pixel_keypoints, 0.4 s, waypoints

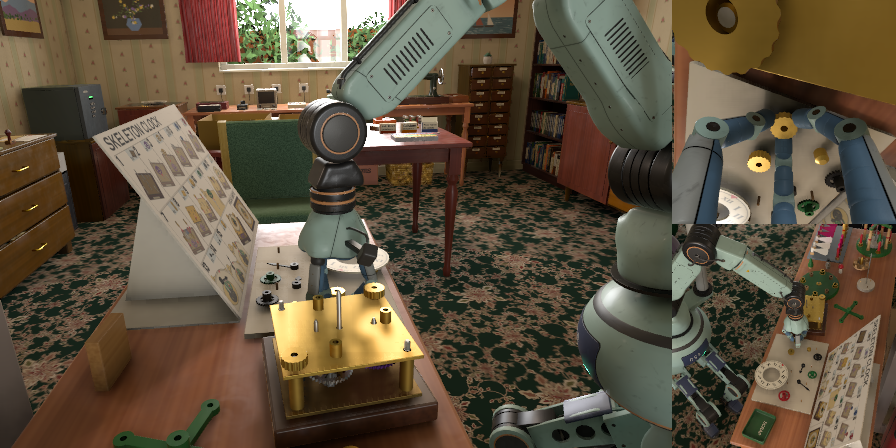R -1 120 673, 2 95 32, -100 0 5, 19, tips 0 -18 146, 15 9 146, -15 8 146. Base. Camera 360, -2 -94 -33

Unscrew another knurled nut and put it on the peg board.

R497506500515625500483624500t500495500i504502500m496502500
